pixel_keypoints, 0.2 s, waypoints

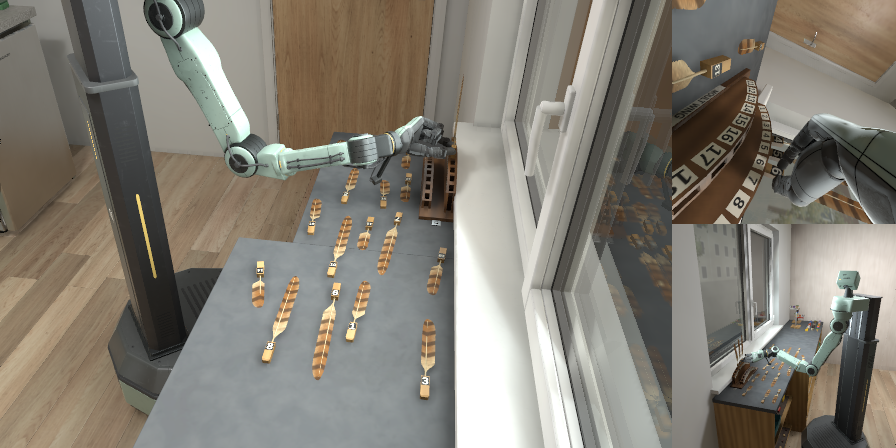R 306 -208 1594, 97 23 2, 15 -71 68, 3, tips 19 41 148, 21 70 150, 8 54 75, -13 52 67. Base. Camera 1643, 1 -82 -57

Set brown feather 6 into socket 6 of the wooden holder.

R569371503611390506611385502t503514496i503484495m500500500r500500500
